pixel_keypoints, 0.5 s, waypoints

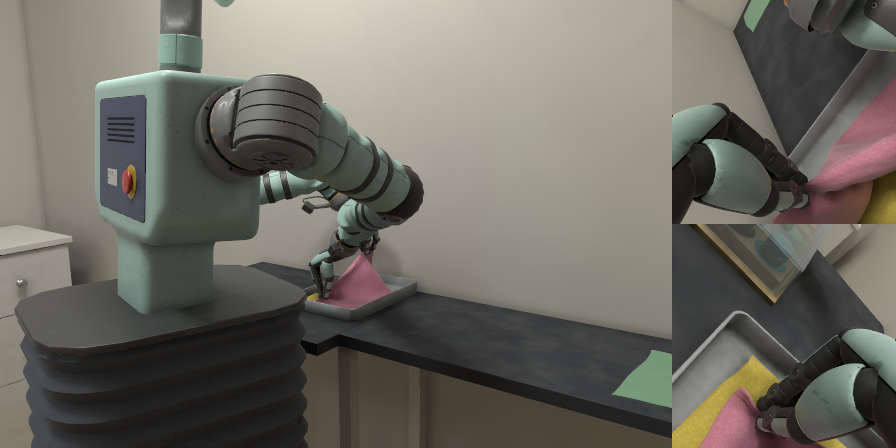R -29 154 1384, 2 98 18, -73 -11 67, 0, tips 13 31 105, 19 39 105, 3 40 106. L 70 61 1453, 16 93 34, -81 -7 58, 0, tips 11 -32 106, 16 -42 105, 3 -41 106. Base. Camera 429, -2 -98 -18

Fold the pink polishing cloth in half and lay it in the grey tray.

R487517495491597495485595495t502521492i498492496m501492496 L522464499526536499534537499t504480493i500513494m501506496 B500500500
